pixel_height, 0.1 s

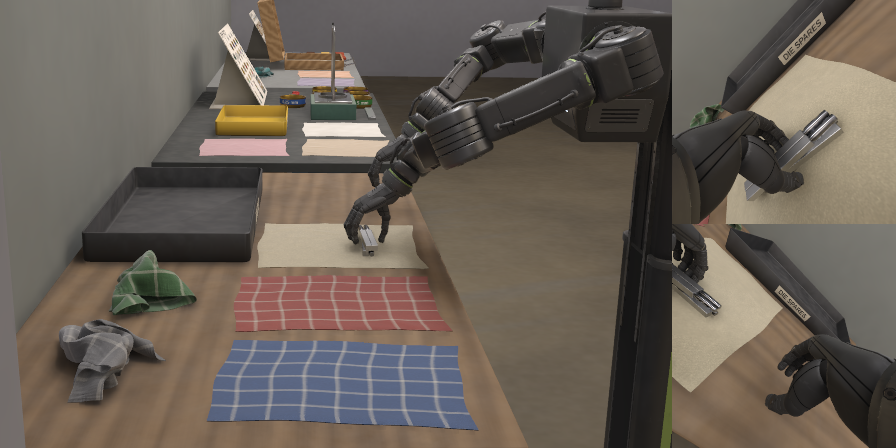R 128 498 2072, 0 100 0, -100 0 -3, 34, tips 13 16 104, 18 63 106, 3 63 105, -10 63 103, -23 65 92. L 74 551 1847, 0 100 1, 100 0 2, 39, tips 13 -13 105, 17 -65 105, 3 -65 105, -10 -66 102, -23 -67 92. Base. Camera 570, 0 27 96, 100 -1 0

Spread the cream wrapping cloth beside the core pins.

R390188070500500501501t500501500i500500500m500500500r500500500l500500500 L368227040499500500499t500500500i500500500m500500500r500500500l500500500 B500500500
